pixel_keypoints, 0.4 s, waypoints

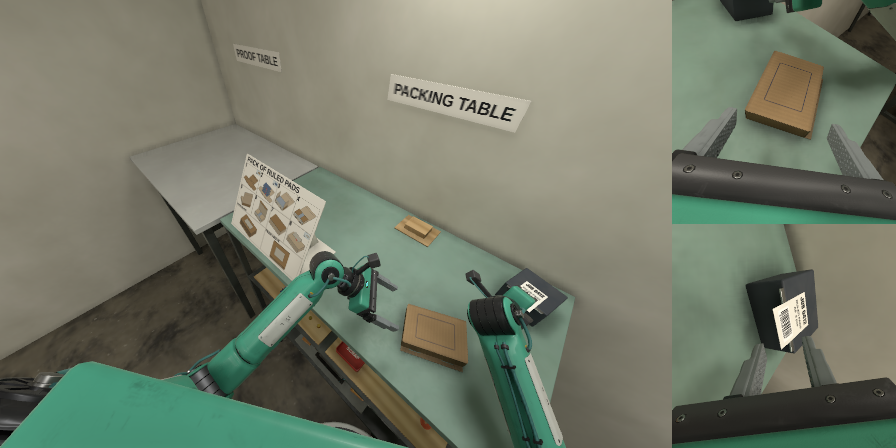R 471 209 619, 74 11 66, 47 -80 -39, 40. L 145 211 614, 80 51 30, -16 68 -72, 100. Base. Camera 1592, 0 -72 -69

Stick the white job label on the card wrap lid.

R672619562675622554692600556 L519590500 B500500500
